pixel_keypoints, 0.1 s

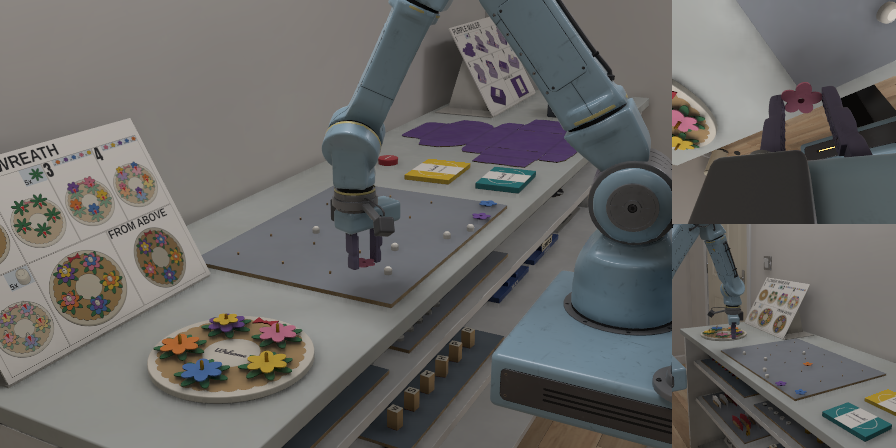R 32 57 1292, 3 94 34, 78 -23 58, 34. Base. Camera 563, -3 -94 -34

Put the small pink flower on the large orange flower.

R490449476487564484497558470 B500500500
